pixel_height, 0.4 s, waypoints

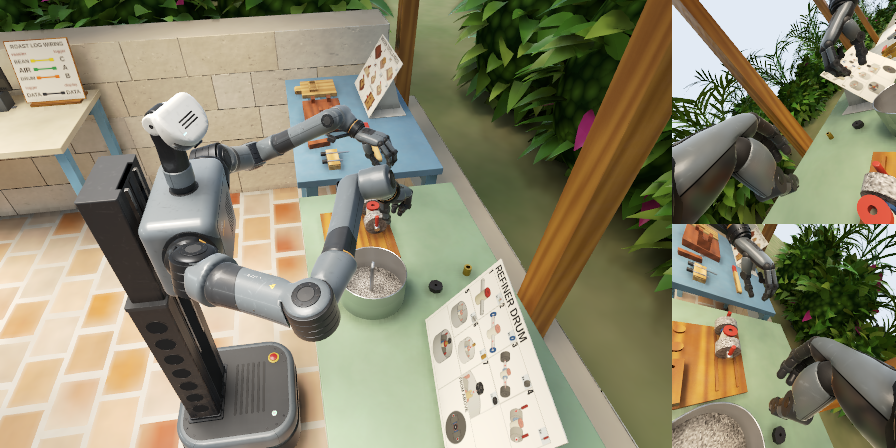R 143 761 870, 5 100 3, 59 -5 81, 28, tips 17 24 124, 26 69 124, 6 69 125, -13 40 66. L 146 786 1154, 42 87 -27, -72 50 48, 29, tips 17 -24 124, 26 -69 124, 6 -69 124, -13 -40 67. Base. Camera 1011, -1 67 74, 100 2 0

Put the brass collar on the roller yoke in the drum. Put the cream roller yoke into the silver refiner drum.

R389237158500500500499t500500500i500499500m500500500r500500500 L382185133500500500499t500500500i500500500m500500500r500500500 B500500500
